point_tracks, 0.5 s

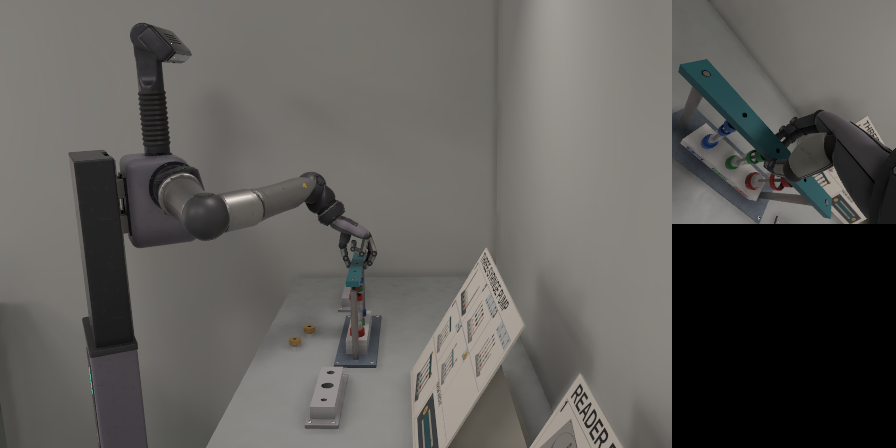R 48 88 1549, 3 98 20, 99 -1 -12, 23, tips 12 21 104, 20 56 105, 5 57 105, -8 36 47. Base. Camera 604, -4 -98 -21
0: (354.9, 209.8, 1.525)
1: (346.8, 262.0, 1.552)
2: (365.9, 262.0, 1.547)
3: (0.012, 0.021, 0.104)
4: (0.020, 0.056, 0.105)
5: (0.005, 0.057, 0.105)
6: (-0.008, 0.036, 0.047)
base: (0.000, 0.000, 0.000)

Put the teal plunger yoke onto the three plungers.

0: (355.1, 216.1, 1.528)
1: (350.3, 268.1, 1.554)
2: (362.8, 268.1, 1.550)
3: (0.014, 0.035, 0.101)
4: (0.019, 0.049, 0.103)
5: (0.005, 0.051, 0.103)
